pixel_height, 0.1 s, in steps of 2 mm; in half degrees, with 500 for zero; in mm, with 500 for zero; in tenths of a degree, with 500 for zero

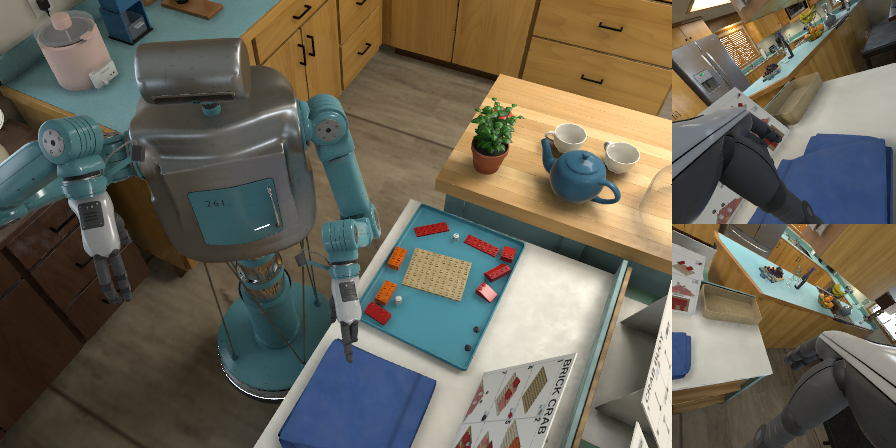R -395 759 533, 0 100 0, 20 0 -98, 96, tips 15 -12 123, 21 106 124, 4 106 125. L -51 1106 571, -14 95 -27, -32 22 92, 71, tips 15 12 123, 15 -104 124, 6 -44 75. Base. Camera 2130, -4 78 62, 100 6 0

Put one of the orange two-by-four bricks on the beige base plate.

R123265685 L363328494511481497501t500500500i500498500m500500500
